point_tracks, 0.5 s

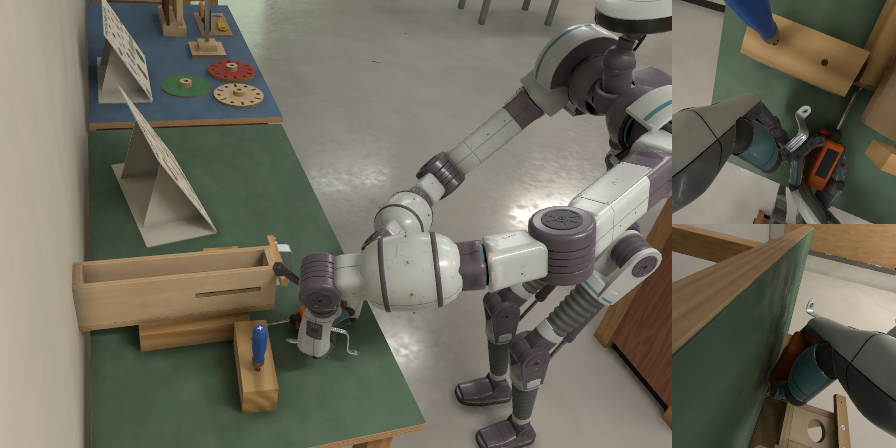R -63 218 1469, -95 32 -2, 22 59 -78, 36, tips 27 30 154, 30 87 155, 5 85 154. L -21 231 1370, 25 8 96, 24 -97 2, 1, tips 22 -47 153, 29 -69 155, 5 -69 154. Base. Camera 1888, 13 -79 -60
0: (356.4, 298.9, 1.471)
1: (306.2, 307.0, 1.490)
2: (310.6, 323.6, 1.447)
3: (0.027, 0.030, 0.154)
4: (0.030, 0.087, 0.155)
5: (0.005, 0.085, 0.154)
10: (309.6, 332.7, 1.254)
11: (326.5, 323.0, 1.370)
12: (324.2, 332.5, 1.370)
13: (0.022, -0.047, 0.153)
14: (0.029, -0.069, 0.155)
15: (0.005, -0.069, 0.154)
base: (0.000, 0.000, 0.000)

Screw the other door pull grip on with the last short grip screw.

0: (355.3, 298.8, 1.471)
1: (305.8, 309.1, 1.485)
2: (308.8, 321.2, 1.454)
3: (0.028, 0.058, 0.146)
4: (0.030, 0.069, 0.150)
5: (0.006, 0.080, 0.153)
10: (309.4, 332.7, 1.254)
11: (326.3, 323.3, 1.370)
12: (324.1, 332.1, 1.370)
13: (0.024, -0.070, 0.144)
14: (0.029, -0.054, 0.149)
15: (0.006, -0.060, 0.150)
